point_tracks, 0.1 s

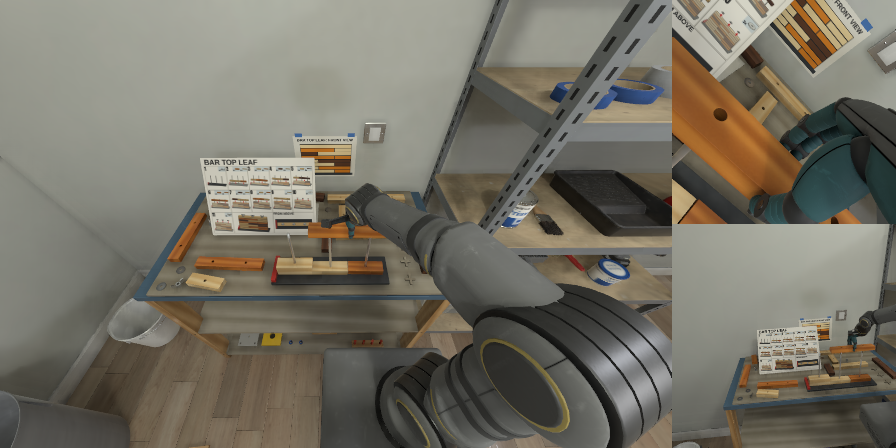R 40 13 635, -2 68 73, 0 -73 68, 34, tips 12 15 104, 17 62 105, 3 62 105. Base. Head 0 47. Camera 712, 0 -68 -73
0: (352.3, 195.0, 0.547)
1: (349.7, 235.1, 0.617)
2: (348.8, 220.8, 0.654)
3: (0.012, 0.015, 0.104)
4: (0.017, 0.062, 0.105)
5: (0.003, 0.062, 0.105)
base: (0.000, 0.000, 0.000)
head: (0.000, 0.819)

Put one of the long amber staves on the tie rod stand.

0: (352.2, 196.9, 0.552)
1: (349.6, 234.5, 0.626)
2: (348.9, 224.1, 0.653)
3: (0.014, 0.037, 0.098)
4: (0.017, 0.047, 0.102)
5: (0.003, 0.054, 0.103)
